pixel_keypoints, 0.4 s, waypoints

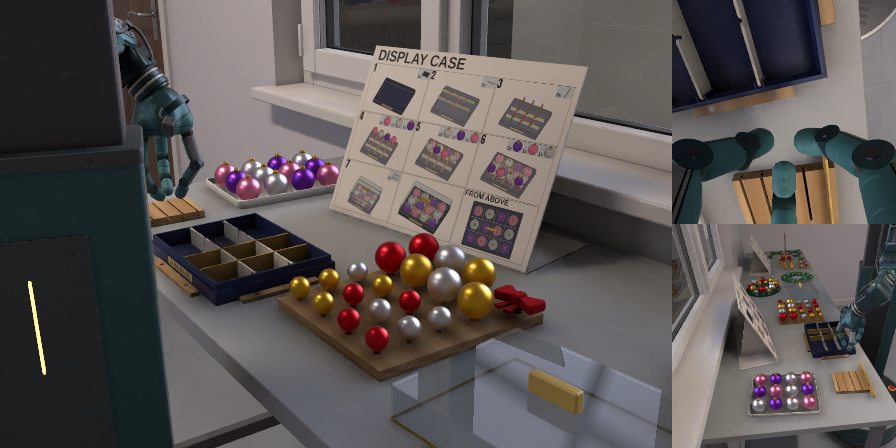R -268 -56 1284, 4 95 32, -98 -3 19, 19, tips 0 -18 153, 15 9 152, -16 9 152. Base. Camera 449, -3 -94 -33

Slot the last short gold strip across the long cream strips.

R290326551309429557288432543i500500500m500500500
